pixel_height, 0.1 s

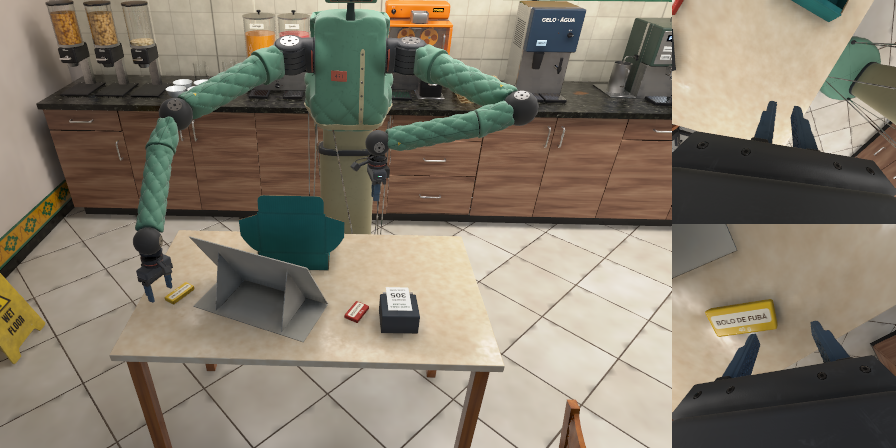R -593 1085 1275, 0 100 0, -46 0 -89, 72. L 150 872 1571, 0 100 0, -14 0 99, 22. Base. Camera 1136, 0 54 84, 100 -1 0

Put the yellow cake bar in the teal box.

R161289056500527500500 L374195264 B500500500
